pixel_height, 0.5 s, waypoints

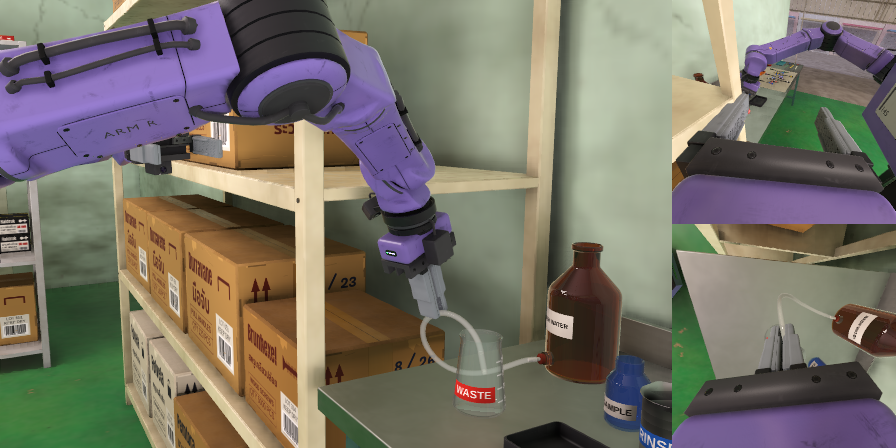R 131 244 840, 26 94 23, 70 -35 62, 6. L -228 39 973, 67 7 -74, -75 6 -66, 94. Camera 373, 0 15 99, 100 0 0

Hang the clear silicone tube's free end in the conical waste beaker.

R432325108483469498498 L185150335
